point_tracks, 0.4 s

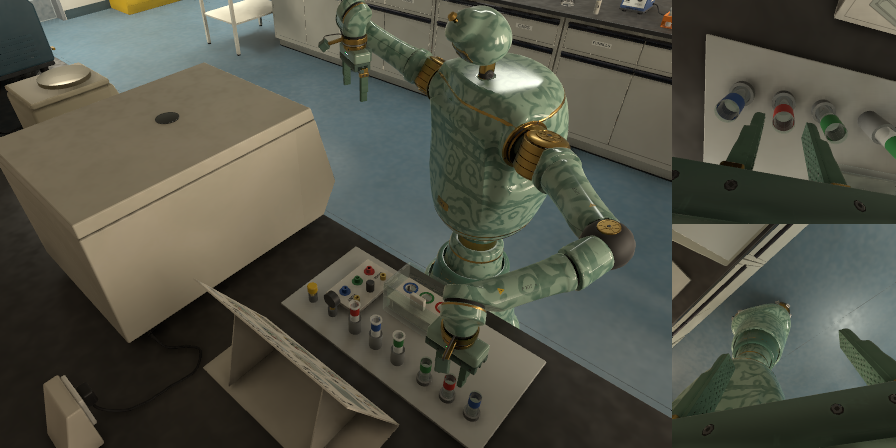R 54 -389 1443, 3 77 64, -36 -59 72, 110. L 234 302 1021, 4 77 64, -72 -43 55, 40. Base. Camera 990, -3 -77 -64
0: (353.5, 46.0, 1.366)
1: (363.1, 96.7, 1.396)
2: (345.4, 78.9, 1.490)
10: (457.2, 335.3, 0.944)
11: (437.7, 363.5, 1.037)
12: (462.8, 380.9, 1.004)
base: (0.000, 0.000, 0.000)

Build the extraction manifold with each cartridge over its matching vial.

0: (353.5, 46.0, 1.366)
1: (363.0, 96.7, 1.396)
2: (345.4, 78.9, 1.490)
10: (456.2, 342.1, 0.957)
11: (437.1, 369.4, 1.050)
12: (461.8, 386.7, 1.017)
